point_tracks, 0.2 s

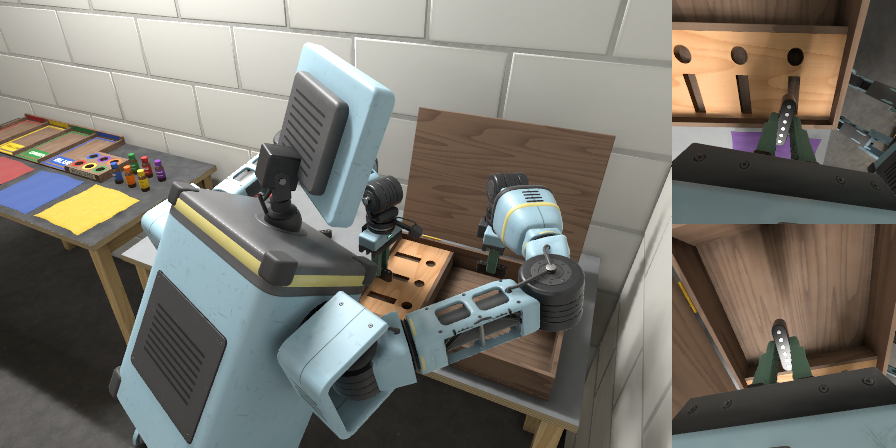R 371 96 1145, 3 82 57, -46 52 -72, 17. L 108 107 1179, 3 83 56, -64 45 -62, 17. Base. Camera 891, -3 -83 -56
0: (499.8, 222.0, 1.077)
1: (493.3, 259.2, 1.159)
2: (489.8, 268.2, 1.132)
10: (380.0, 226.3, 1.111)
11: (374.6, 270.6, 1.168)
12: (383.4, 262.9, 1.191)
base: (0.000, 0.000, 0.000)

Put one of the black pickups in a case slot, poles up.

0: (499.7, 221.8, 1.077)
1: (492.5, 261.1, 1.152)
2: (490.6, 265.9, 1.138)
10: (382.6, 232.1, 1.108)
11: (379.8, 274.8, 1.168)
12: (383.8, 270.2, 1.181)
